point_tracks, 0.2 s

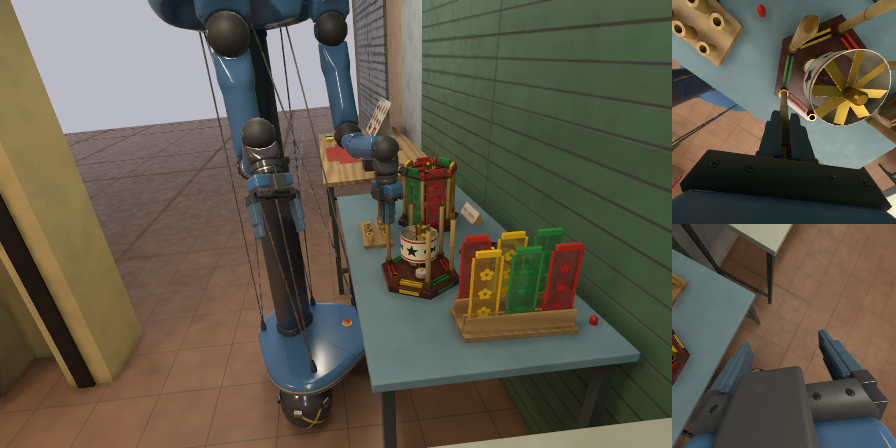R -122 11 829, 25 96 -9, -76 13 -63, 94. L 162 -16 1168, 9 90 43, 55 31 -77, 13. Base. Camera 1447, -9 -90 -42
0: (267.7, 176.7, 0.840)
1: (301.1, 224.6, 0.865)
2: (257.2, 231.9, 0.793)
10: (385.5, 181.7, 1.117)
11: (390.3, 219.5, 1.155)
12: (383.3, 216.4, 1.181)
base: (0.000, 0.000, 0.000)

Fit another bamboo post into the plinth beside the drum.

0: (267.7, 176.6, 0.841)
1: (301.2, 224.5, 0.866)
2: (257.2, 231.8, 0.793)
10: (385.5, 183.4, 1.119)
11: (389.0, 220.5, 1.163)
12: (384.8, 218.5, 1.178)
